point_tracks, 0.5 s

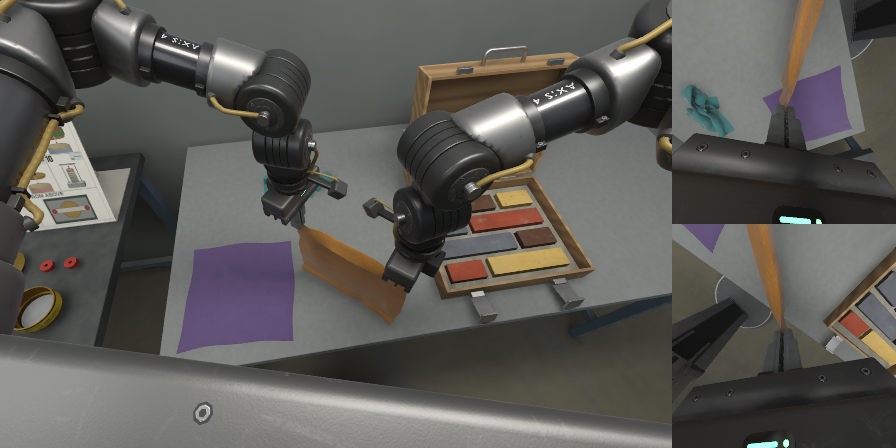R 119 96 568, 0 55 84, 52 -72 47, 3. L -77 -6 633, 0 54 84, -52 72 -47, 2. Base. Head 7 57. Camera 780, 0 -54 -84
0: (414.8, 243.2, 0.468)
1: (398.3, 281.2, 0.563)
2: (403.6, 271.2, 0.574)
10: (289.8, 180.8, 0.532)
11: (293.6, 224.0, 0.627)
12: (300.0, 216.0, 0.638)
base: (0.000, 0.000, 0.000)
head: (0.121, 0.999)

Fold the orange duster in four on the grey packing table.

0: (416.6, 241.8, 0.473)
1: (399.7, 279.6, 0.568)
2: (405.3, 269.0, 0.579)
10: (292.0, 180.5, 0.538)
11: (295.7, 222.9, 0.634)
12: (301.4, 215.9, 0.643)
head: (0.123, 0.998)
